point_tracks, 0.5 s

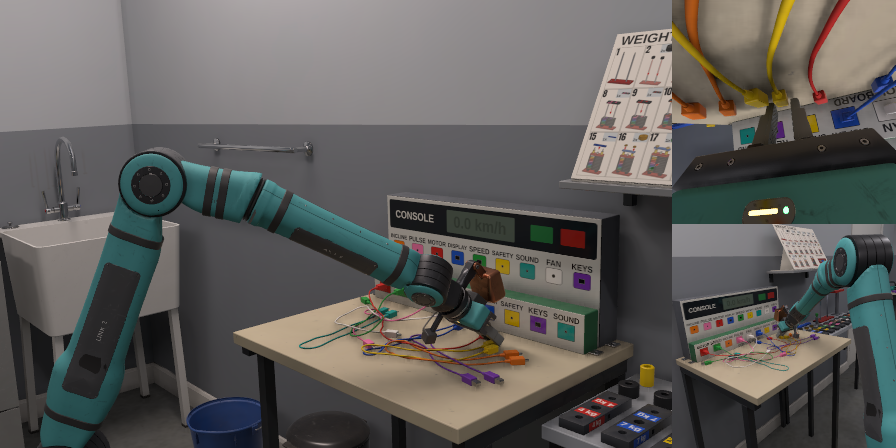R 329 237 1486, 67 57 48, -50 -13 85, 20. Camera 531, -4 -98 -18
0: (458.4, 306.8, 1.429)
1: (498.4, 338.7, 1.470)
2: (485.2, 333.6, 1.503)

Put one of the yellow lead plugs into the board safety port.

0: (449.6, 308.7, 1.430)
1: (489.8, 340.6, 1.470)
2: (476.9, 335.5, 1.504)
